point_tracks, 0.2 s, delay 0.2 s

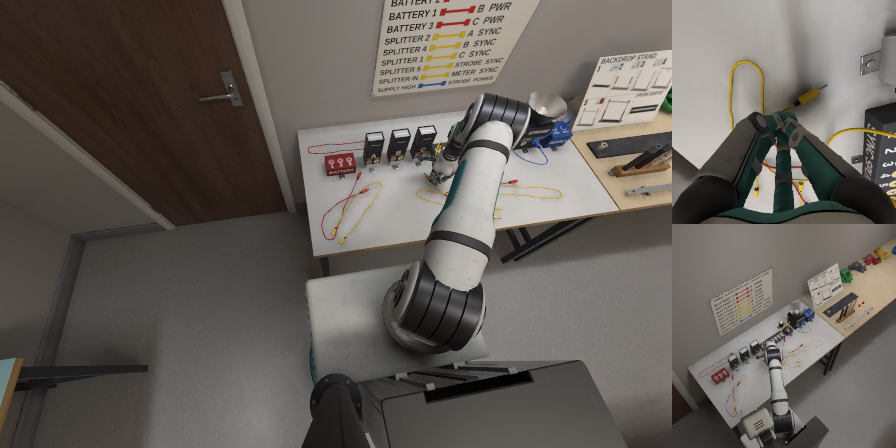R 412 -181 1135, 0 44 90, 89 -40 20, 5, tips 0 -10 148, 8 -2 151, 4 9 151, -7 9 150, -9 -3 151. Base. Camera 1741, 0 -44 -90
0: (446.3, 159.9, 1.027)
1: (433.3, 180.0, 1.132)
2: (438.2, 177.7, 1.137)
3: (0.000, -0.010, 0.148)
4: (0.008, -0.002, 0.151)
5: (0.004, 0.009, 0.151)
6: (-0.007, 0.009, 0.150)
7: (-0.009, -0.003, 0.151)
base: (0.000, 0.000, 0.000)

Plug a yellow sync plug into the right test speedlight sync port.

0: (444.6, 163.6, 1.049)
1: (432.4, 182.8, 1.154)
2: (436.4, 181.0, 1.158)
3: (0.000, -0.004, 0.144)
4: (0.000, 0.003, 0.147)
5: (-0.004, -0.002, 0.145)
6: (-0.002, 0.000, 0.145)
7: (0.000, 0.001, 0.146)
